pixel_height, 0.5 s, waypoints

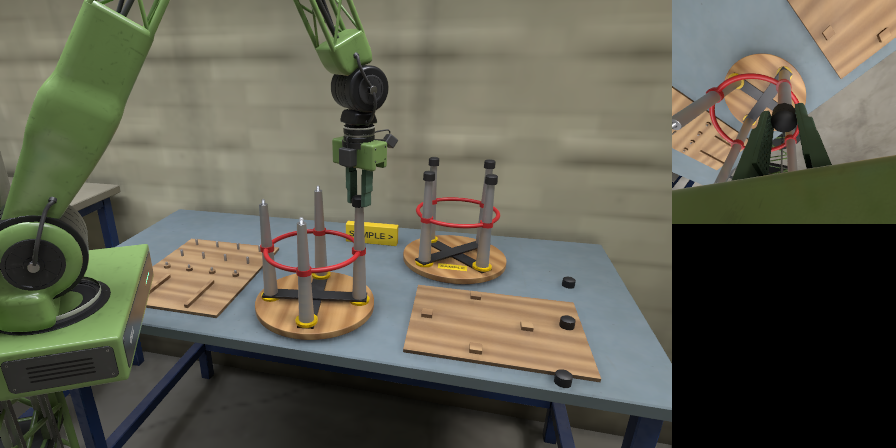R 43 333 940, 0 100 0, 72 0 -70, 29. Base. Camera 584, -1 37 93, 100 2 0

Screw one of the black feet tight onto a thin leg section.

R358203251500494500510 B500500500
